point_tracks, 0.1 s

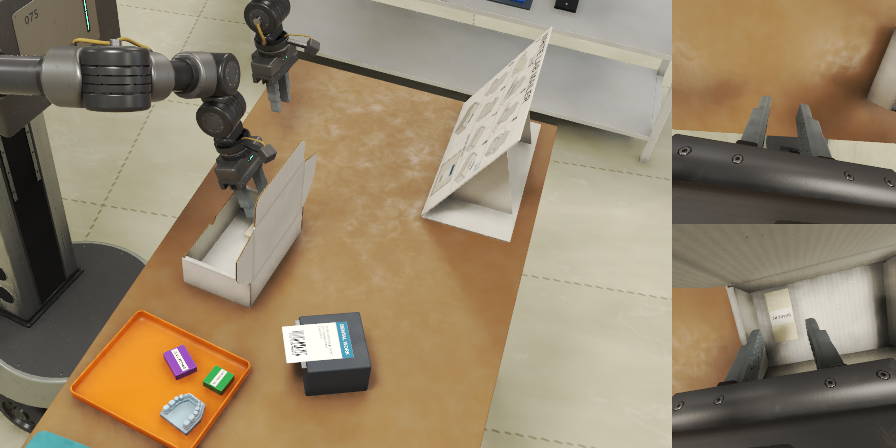R -152 -42 1632, 26 77 58, -39 64 -66, 48. L -117 -260 1776, 8 75 66, -44 62 -65, 30. Base. Camera 2067, 7 -70 -71
0: (236.4, 151.0, 1.562)
1: (264.5, 190.9, 1.655)
2: (248.4, 212.7, 1.609)
10: (272.3, 49.9, 1.698)
11: (273.9, 106.5, 1.760)
12: (285.3, 94.1, 1.793)
base: (0.000, 0.000, 0.000)

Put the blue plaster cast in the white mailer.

0: (221.7, 163.2, 1.513)
1: (251.3, 203.7, 1.606)
2: (234.2, 226.5, 1.560)
10: (272.2, 50.1, 1.697)
11: (273.9, 106.7, 1.760)
12: (285.3, 94.2, 1.792)
